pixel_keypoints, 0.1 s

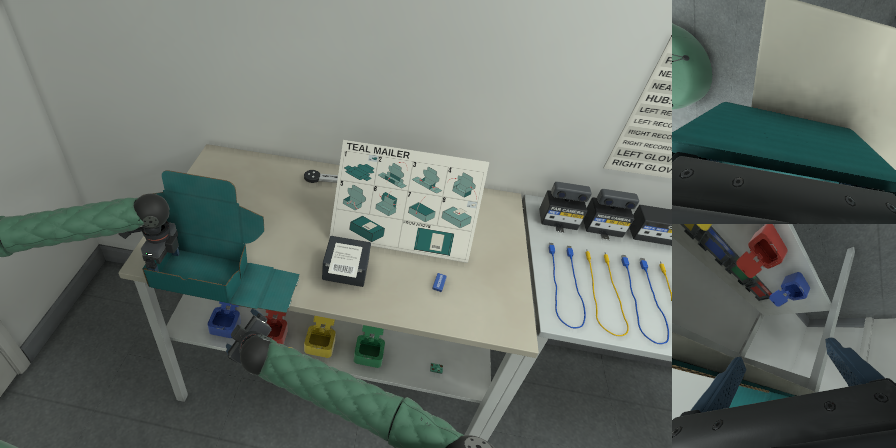R -248 282 1332, -36 -7 93, -57 81 -15, 100. L -476 118 1408, -5 72 69, 21 -67 72, 100. Base. Camera 1891, 5 -72 -69

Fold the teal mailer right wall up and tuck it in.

R413663487418616488391673488 L323521506341542506322589506 B500500500
